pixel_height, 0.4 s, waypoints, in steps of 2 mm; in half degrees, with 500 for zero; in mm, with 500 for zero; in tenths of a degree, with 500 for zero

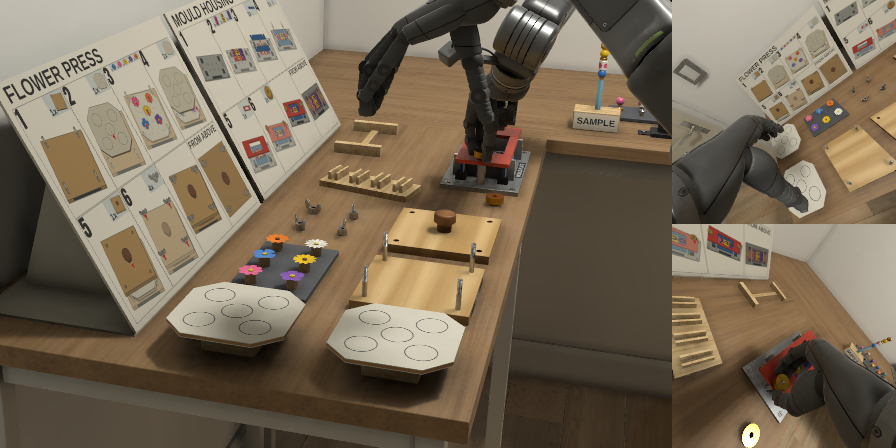R 237 478 1529, 0 100 0, -15 0 99, 23, tips 14 28 124, 25 66 125, 7 66 126, -10 43 56, -22 42 51. L 104 283 1053, 0 100 0, 97 0 -25, 96, tips 15 12 123, 21 -106 124, 4 -106 125, -13 -107 122, -28 -104 102. Base. Camera 1340, 1 37 93, 100 -3 0

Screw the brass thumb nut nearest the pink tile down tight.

R482149431499389500507t500497500i500501500m500503500r500498502l500500502 L428105529500500500500 B500501500
